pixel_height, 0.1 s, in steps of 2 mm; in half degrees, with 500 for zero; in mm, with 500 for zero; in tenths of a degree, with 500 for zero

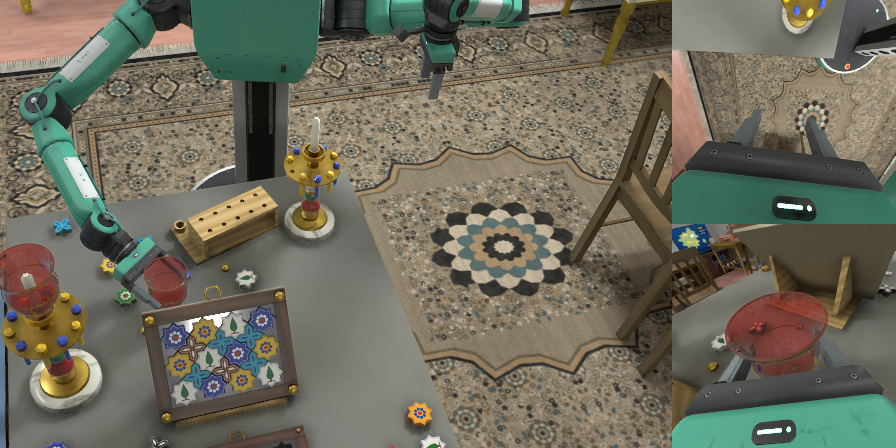R -278 1420 1027, 80 37 -48, -51 0 -86, 89. L 280 1038 1339, 0 100 -1, -15 1 99, 65. Base. Camera 2298, 5 75 66, 100 -7 0

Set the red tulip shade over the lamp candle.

R169287441500500500495 L429082630 B500500500
